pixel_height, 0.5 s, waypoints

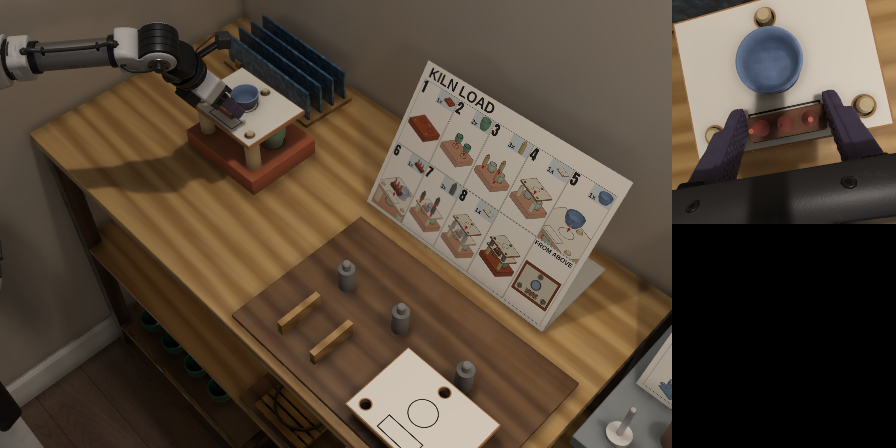R -222 996 1140, 36 86 36, 70 1 -72, 61. Base. Camera 1154, -1 77 64, 100 1 0

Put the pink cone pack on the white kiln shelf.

R225108138500500500497 B500500500
